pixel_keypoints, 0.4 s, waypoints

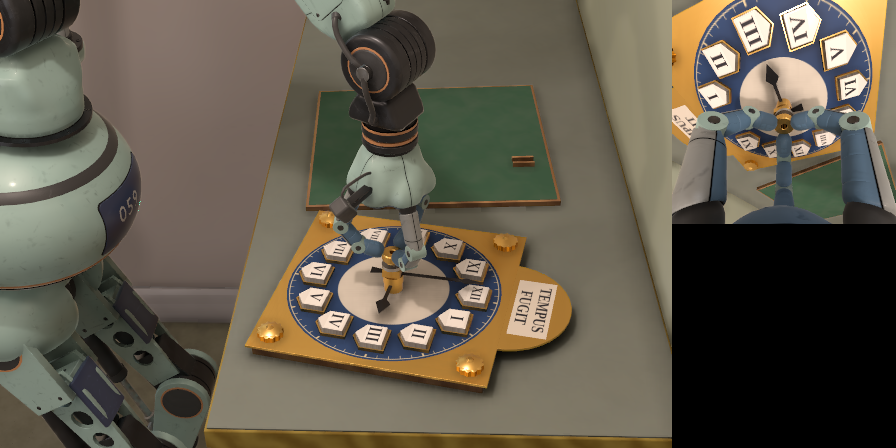R 65 35 1188, 5 81 58, -41 -51 76, 18, tips 0 -17 132, 15 8 133, -15 8 132. Base. Camera 781, -5 -82 -57

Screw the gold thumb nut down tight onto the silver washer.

R553413500551554506560537495t500502499i496498498m504498498 B500500500
